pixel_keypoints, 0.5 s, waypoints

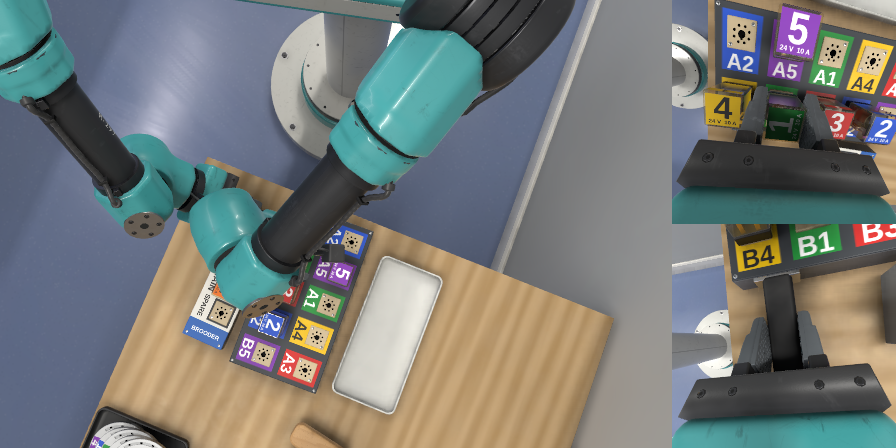R -151 -17 863, 68 32 66, -34 93 -10, 30. L -56 53 796, 40 25 88, -34 93 -11, 35. Camera 878, 0 -11 -99

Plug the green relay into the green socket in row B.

R348445500412474498407492502 L425526517462560517466541512
